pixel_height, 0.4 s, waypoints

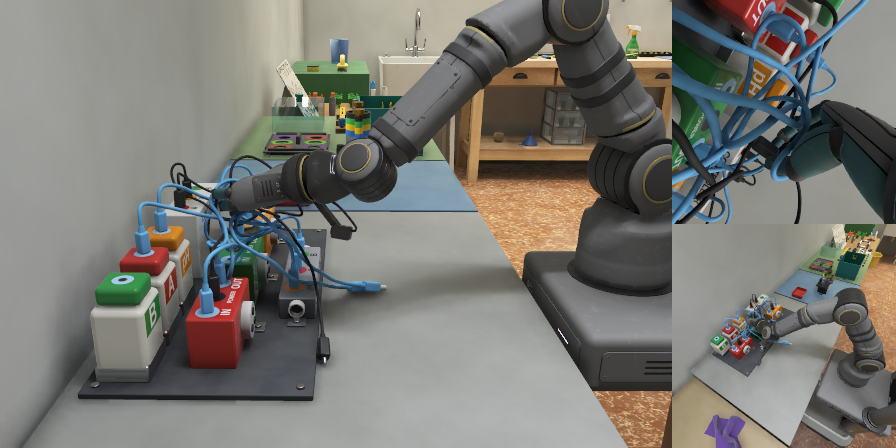R -143 261 851, -48 29 83, -87 -1 -50, 7, tips 13 28 104, 18 49 105, 4 46 105. Base. Camera 415, 0 33 94, 100 0 0

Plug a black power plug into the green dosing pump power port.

R234206140504501501493t502516495i499491496m500494497 B500500500
